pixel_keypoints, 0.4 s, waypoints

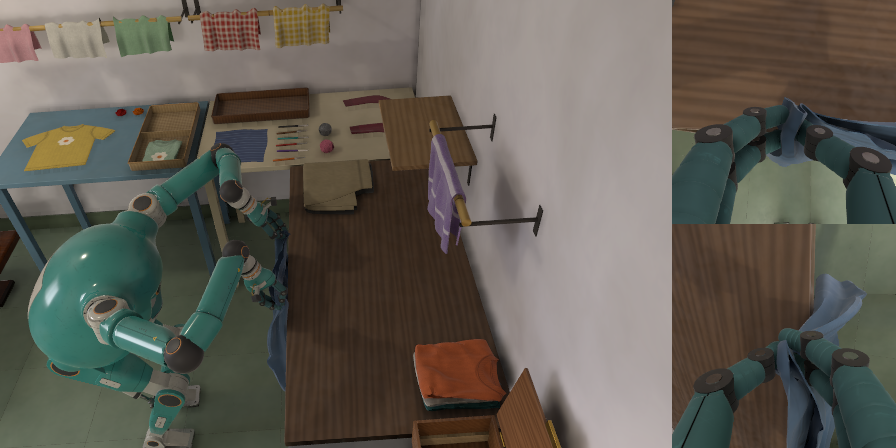R -168 232 1654, 44 66 61, -90 36 26, 0, tips 0 -5 146, 12 4 148, -12 7 148. L -182 30 1875, 62 57 54, 5 66 -75, 1, tips 0 14 145, 12 -4 146, -12 -4 146. Base. Camera 2170, -5 -74 -67

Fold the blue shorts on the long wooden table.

R441585510463620510456623510t500524486i500480490m500481490 L437486507460520510460517506t500479490i500515492m500516491
